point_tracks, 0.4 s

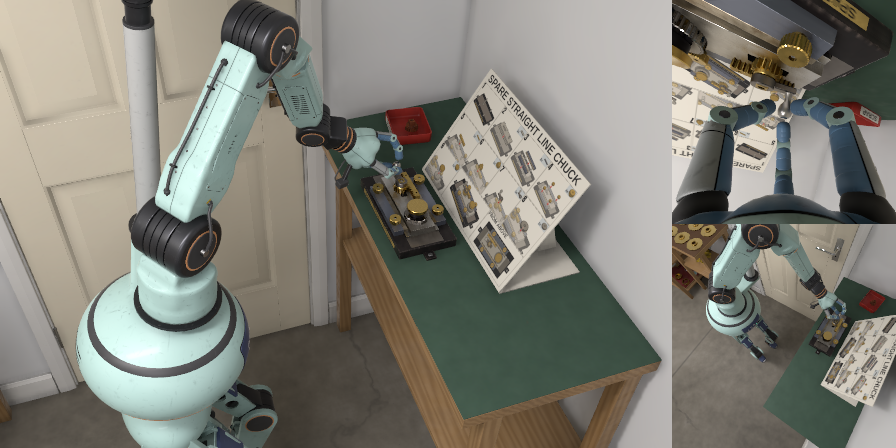R 133 -139 1745, 72 28 63, -26 -73 63, 22, tips 0 -20 146, 16 8 146, -17 9 145. Base. Camera 1215, -1 -72 -70
0: (356.1, 144.9, 1.669)
1: (395.7, 169.0, 1.732)
2: (390.0, 156.6, 1.758)
3: (0.000, -0.020, 0.146)
4: (0.016, 0.008, 0.146)
5: (-0.017, 0.009, 0.145)
base: (0.000, 0.000, 0.000)

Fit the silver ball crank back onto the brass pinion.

0: (340.7, 126.8, 1.620)
1: (385.9, 161.1, 1.665)
2: (372.7, 131.5, 1.727)
3: (0.000, -0.048, 0.147)
4: (0.041, 0.024, 0.147)
5: (-0.041, 0.024, 0.146)
